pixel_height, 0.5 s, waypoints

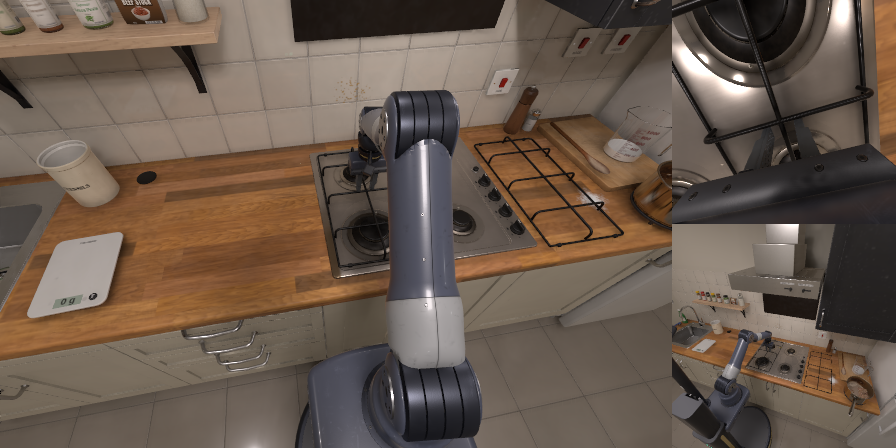R 90 636 642, -3 100 -2, -99 -3 -16, 31. Base. Head -10 52. Camera 675, 0 79 62, 100 0 0

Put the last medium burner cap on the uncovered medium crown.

R366171099501500500548
